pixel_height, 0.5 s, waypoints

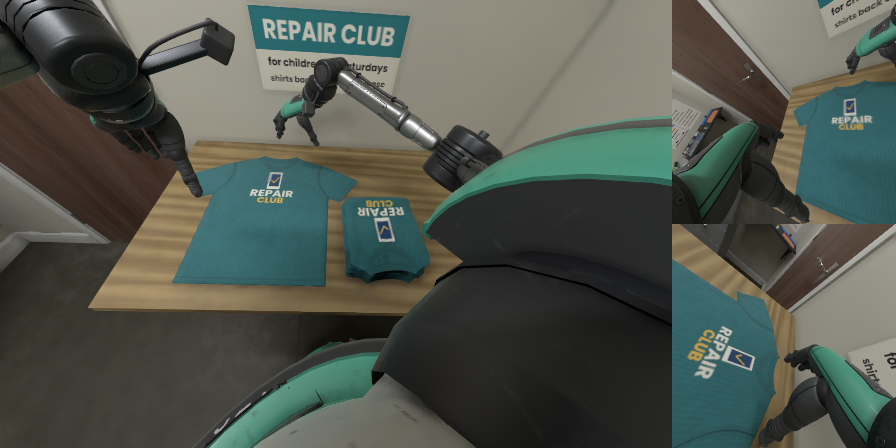R -94 385 605, 4 99 16, -95 -1 30, 96, tips 15 -12 123, 21 106 124, 4 106 125, -13 107 122, -28 104 102. L -230 242 284, 0 100 0, 62 0 -79, 96, tips 15 12 123, 21 -106 124, 4 -106 125, -13 -107 122, -28 -104 102. Base. Head -38 49. Camera 531, 4 80 60, 100 -5 0

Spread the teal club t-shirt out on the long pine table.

R299139136501499500475t500517501i500482501m500482500r500482500l501490505 L204180274500492500475t500483501i500518501m500518500r500518500l501510505
